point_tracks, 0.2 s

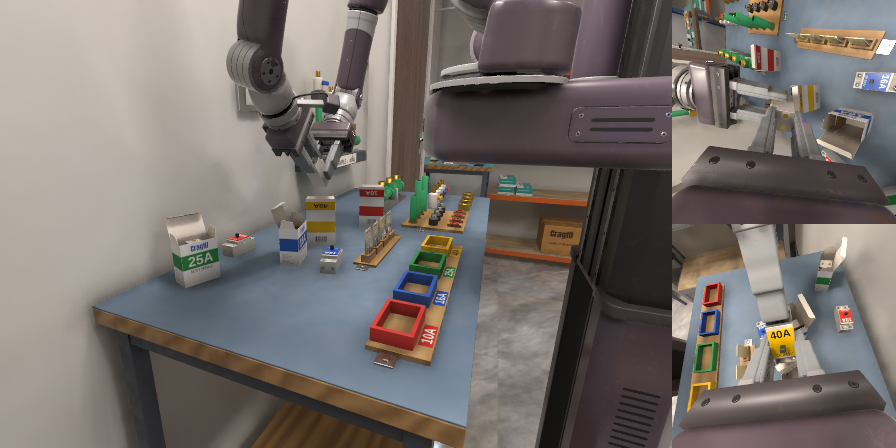R -36 -113 740, -28 85 -44, -92 -10 38, 31. L -51 -127 694, 30 46 83, -26 88 -40, 24. Base. Camera 1121, 0 -96 -28
0: (334.0, 128.6, 0.792)
1: (329.1, 170.5, 0.730)
2: (307.7, 169.4, 0.749)
10: (284.1, 116.4, 0.593)
11: (306.2, 168.7, 0.685)
12: (312.6, 150.7, 0.702)
base: (0.000, 0.000, 0.000)

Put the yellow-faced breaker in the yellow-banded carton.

0: (334.0, 128.5, 0.792)
1: (333.2, 170.7, 0.726)
2: (303.8, 169.2, 0.753)
10: (284.1, 116.4, 0.593)
11: (306.6, 167.6, 0.686)
12: (312.2, 151.6, 0.701)
